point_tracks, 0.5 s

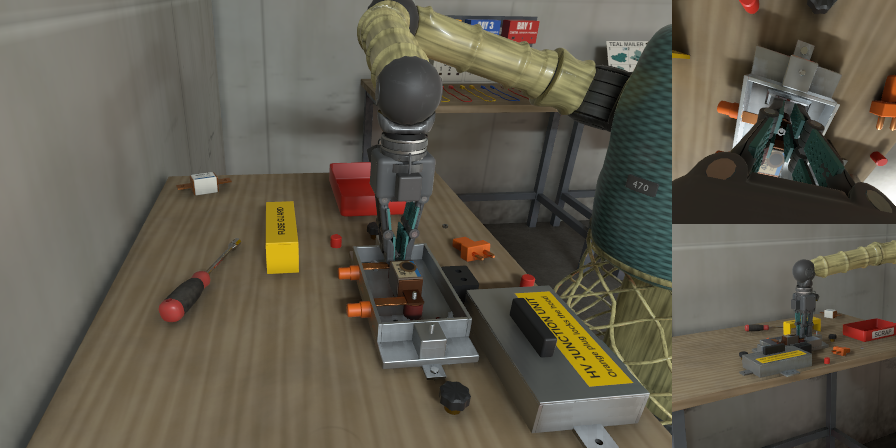R 90 33 731, -2 90 44, 99 -4 12, 12. Base. Camera 409, 2 -90 -44
0: (400.7, 170.0, 0.678)
1: (384.1, 245.4, 0.729)
2: (405.0, 244.4, 0.733)
base: (0.000, 0.000, 0.000)

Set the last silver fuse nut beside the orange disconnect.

0: (399.0, 164.3, 0.689)
1: (381.3, 239.1, 0.740)
2: (405.1, 238.0, 0.744)
base: (0.000, 0.000, 0.001)
